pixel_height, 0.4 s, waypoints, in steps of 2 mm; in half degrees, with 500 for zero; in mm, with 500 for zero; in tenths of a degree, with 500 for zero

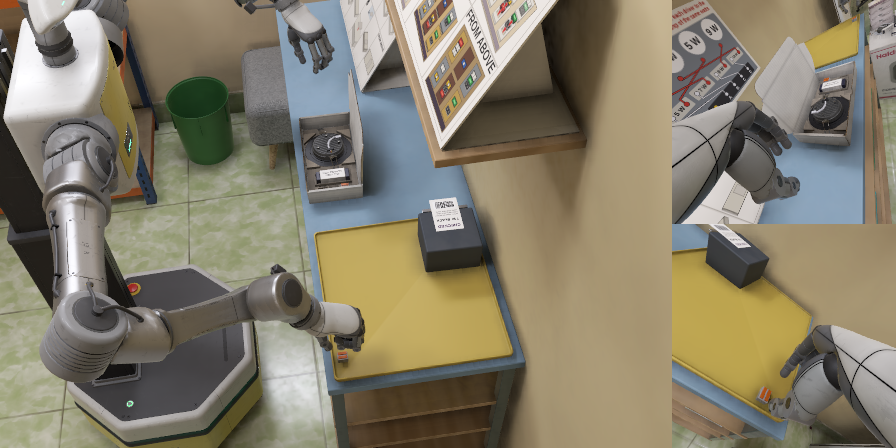R -68 1300 777, -3 100 0, 99 3 12, 19, tips 15 26 134, 17 75 135, 7 47 80, -11 43 71. L -141 1235 1555, 6 100 -6, -74 9 67, 40, tips 14 -23 134, 25 -79 136, 6 -79 136, -11 -79 132. Base. Camera 2170, -5 77 64, 100 6 0

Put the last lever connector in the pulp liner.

R342351414500500497499t500501500i500500500m500500499r500500500 L309062467500500500501t500500500m501500500r500500500 B500500500
